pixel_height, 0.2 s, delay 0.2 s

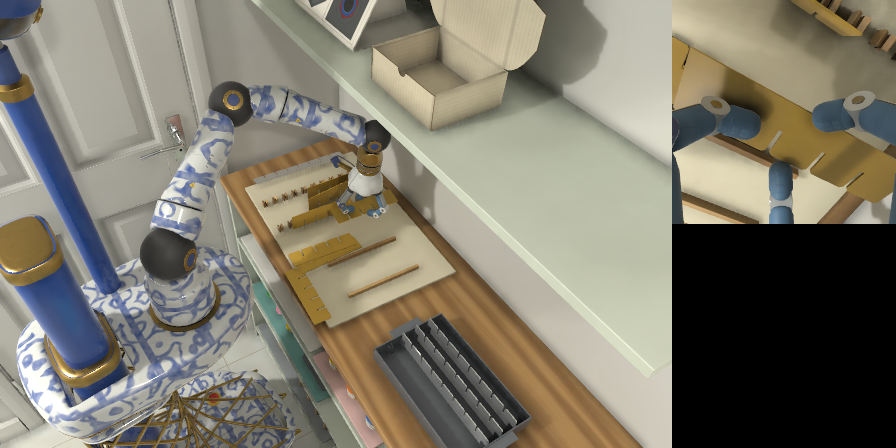R 47 1036 1061, -12 99 9, 88 6 47, 42, tips 0 -26 131, 28 13 133, -28 13 133. Base. Camera 1126, -1 72 70, 100 1 0

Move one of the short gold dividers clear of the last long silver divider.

R377229076503500500485t500500500i493499498m507498497 B500500500
